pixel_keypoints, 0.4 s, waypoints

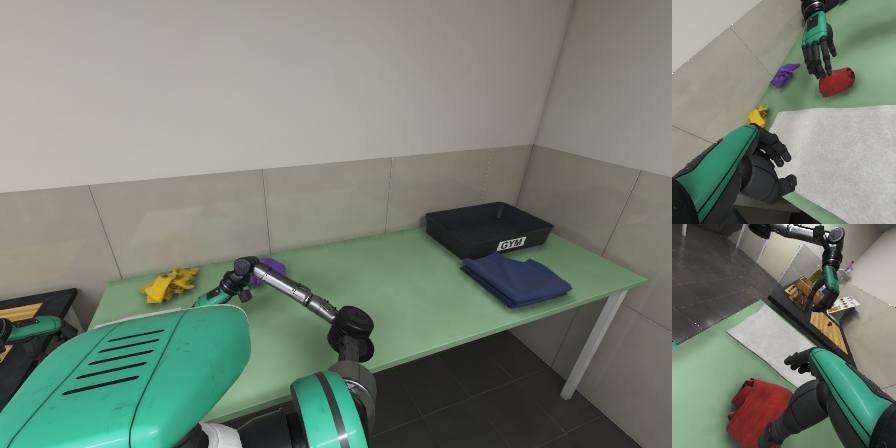R -357 304 889, -11 91 40, -92 6 -39, 96, tips 15 -12 123, 21 106 124, 4 106 125, -12 107 122, -28 104 102. L -665 315 758, 2 86 52, -42 48 -77, 19, tips 15 -30 124, 21 -64 125, 4 -64 126, -13 -64 121, -28 -66 109. Base. Camera 774, 1 -89 -45

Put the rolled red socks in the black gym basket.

R384634546401680539359688531t500500500i500500500m500500500r500500500l500500500 L201641500t500500500i500500500m500500500 B500500500
